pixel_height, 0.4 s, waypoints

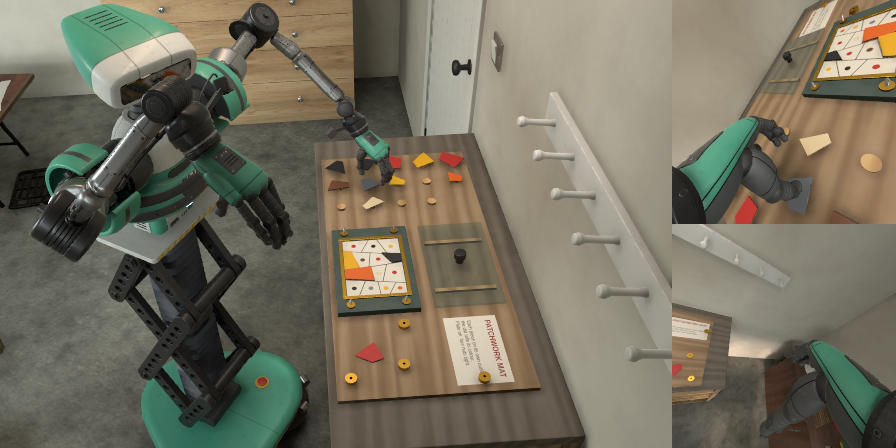R -151 680 784, 0 100 0, 88 0 -47, 96, tips 15 -12 123, 21 106 124, 4 106 125, -13 107 122, -28 104 102. L 65 1232 1610, -1 100 1, -82 -1 58, 62, tips 15 -8 124, 23 -85 125, 6 -86 125, -10 -41 66, -22 -39 59. Base. Camera 1319, -2 66 75, 100 4 0

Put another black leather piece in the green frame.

L367163086499554501501t500500500i500500500m500500500r500500499l500500499 B500500500
